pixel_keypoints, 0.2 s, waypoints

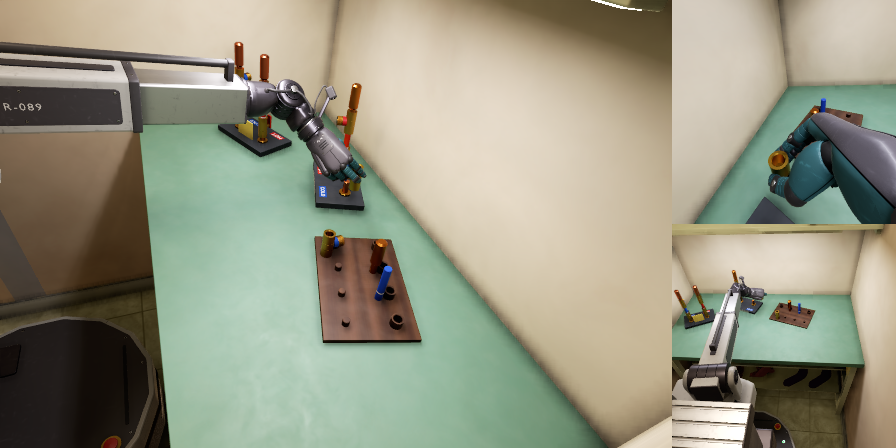R 50 -122 890, 53 43 73, 37 66 -65, 20, tips 15 27 122, 24 60 122, 7 63 123, -8 28 64, -17 31 56. Base. Camera 605, 15 -76 -64

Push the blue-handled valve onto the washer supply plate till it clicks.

R495373535518409529522419541t502519494i498492498m499491496r500500499l501500501 B500500500
